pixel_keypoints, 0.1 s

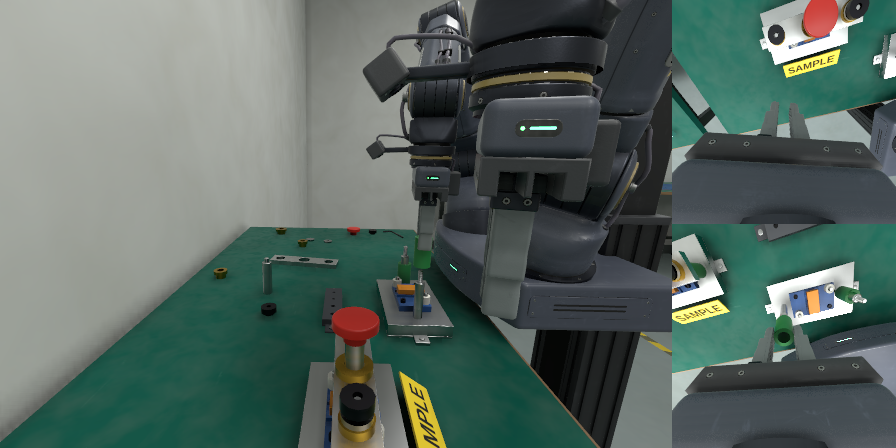R 146 26 531, -2 97 23, 19 -22 96, 27. L 114 47 225, -1 97 23, 37 -21 90, 15. Base. Camera 314, 1 -97 -23

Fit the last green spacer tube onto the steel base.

R592417501586528525586522479 L685330501658584500663614500 B500500500
